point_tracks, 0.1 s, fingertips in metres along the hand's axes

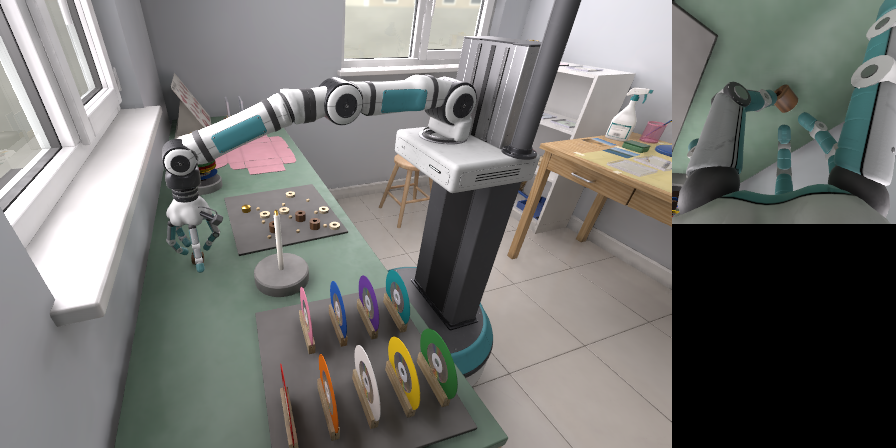R -379 59 915, -8 84 54, -99 1 -15, 39, tips 0 -28 146, 113 -37 129, 16 22 147, -16 23 146, -113 -37 129. Base. Camera 606, 2 -84 -54
0: (187.3, 206.2, 0.850)
1: (205.7, 244.6, 0.919)
2: (182.6, 245.0, 0.910)
3 thumb: (0.000, -0.028, 0.146)
4 index: (0.113, -0.037, 0.129)
5 middle: (0.016, 0.022, 0.147)
6 ring: (-0.016, 0.023, 0.146)
7 little: (-0.113, -0.037, 0.129)
base: (0.000, 0.000, 0.000)

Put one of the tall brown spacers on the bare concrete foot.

0: (188.2, 211.8, 0.859)
1: (206.3, 249.6, 0.928)
2: (183.4, 250.0, 0.918)
4 index: (0.114, -0.037, 0.128)
6 ring: (-0.016, 0.022, 0.146)
7 little: (-0.114, -0.036, 0.129)
